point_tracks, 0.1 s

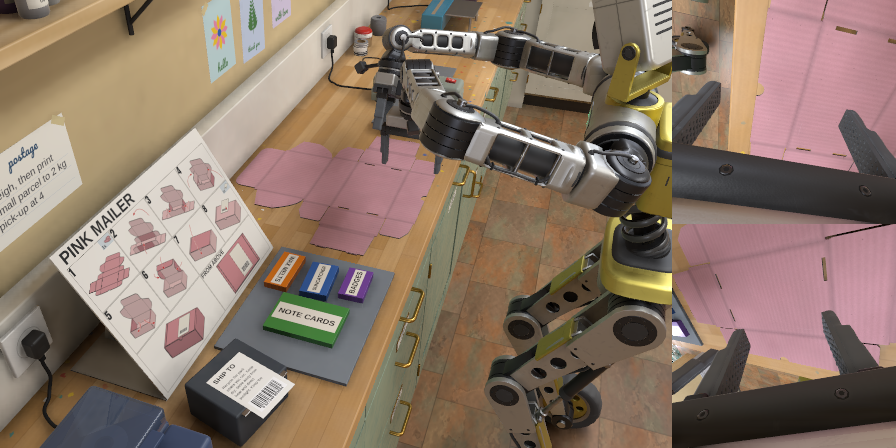R 110 -240 1560, -18 97 14, 29 -8 95, 67. L 167 -137 1425, 1 80 60, -93 -21 29, 109. Base. Camera 862, 0 -80 -60
0: (389.4, 75.2, 1.543)
1: (376.1, 123.5, 1.518)
2: (383.8, 125.7, 1.601)
10: (413.6, 113.0, 1.353)
11: (382.3, 156.2, 1.444)
12: (438.2, 167.0, 1.406)
base: (0.000, 0.000, 0.000)

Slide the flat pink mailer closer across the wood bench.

0: (380.2, 92.8, 1.558)
1: (367.7, 140.1, 1.535)
2: (372.7, 142.7, 1.600)
10: (411.7, 126.7, 1.369)
11: (381.3, 168.9, 1.459)
12: (435.7, 179.3, 1.423)
